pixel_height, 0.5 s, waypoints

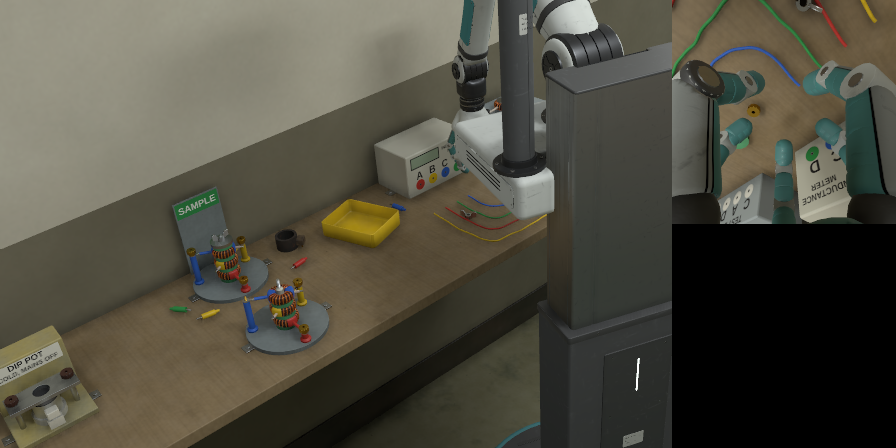R 223 960 1832, 0 100 0, -46 0 89, 62, tips 0 -39 147, 37 -12 147, 23 31 146, -23 31 147, -37 -12 146. Base. Camera 1078, -7 51 86, 99 14 0

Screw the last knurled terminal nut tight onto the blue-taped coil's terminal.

R495161080501489499501t500500500i500500500m501500500r500500500l501500500 B500500500
